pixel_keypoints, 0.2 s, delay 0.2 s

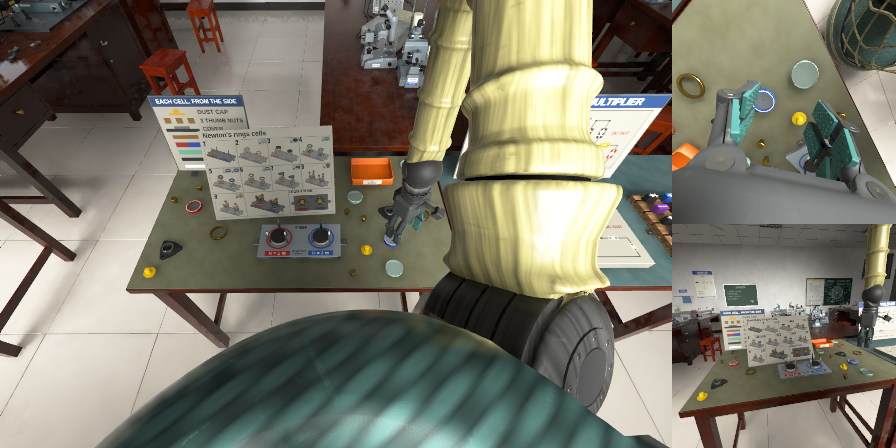R 191 15 853, 0 60 80, -79 49 -37, 66. Base. Head -38 54. Camera 833, 0 -59 -81

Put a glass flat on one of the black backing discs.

R568491539573521527548535542 B500500500
